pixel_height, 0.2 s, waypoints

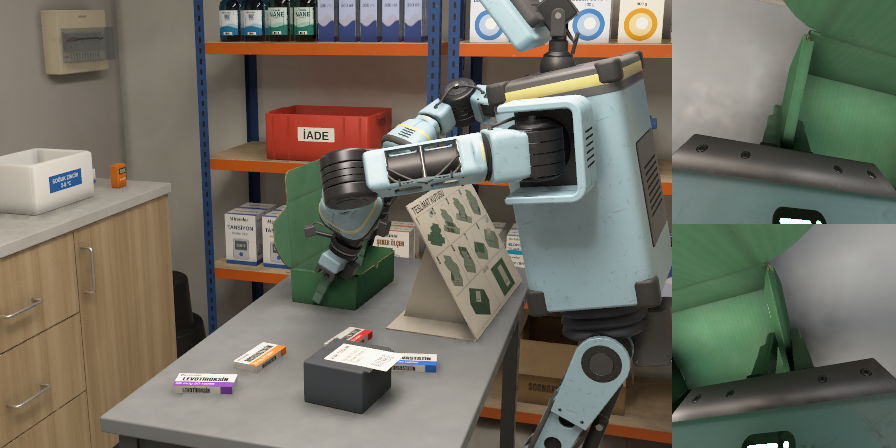R 59 592 2038, -23 97 9, 41 1 91, 20. L -40 619 1837, -41 90 18, 41 0 91, 9. Base. Camera 641, 0 24 97, 100 1 0

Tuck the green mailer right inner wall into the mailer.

R361259045501500500480 L319296018501501503491 B500500500
